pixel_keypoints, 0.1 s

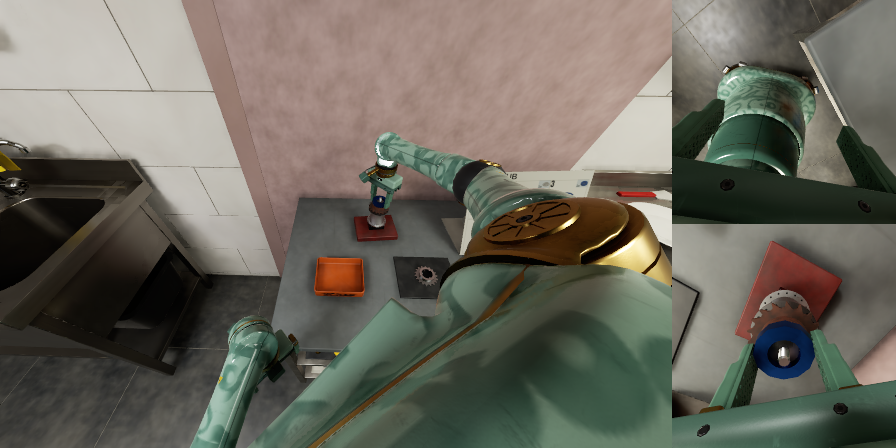R 160 -84 811, 1 68 73, -68 -53 50, 51. L -150 357 559, 0 68 73, 73 -50 47, 110. Base. Camera 696, 0 -68 -73

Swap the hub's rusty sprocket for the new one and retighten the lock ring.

R548422501551467515534461488 L428693500 B500500500
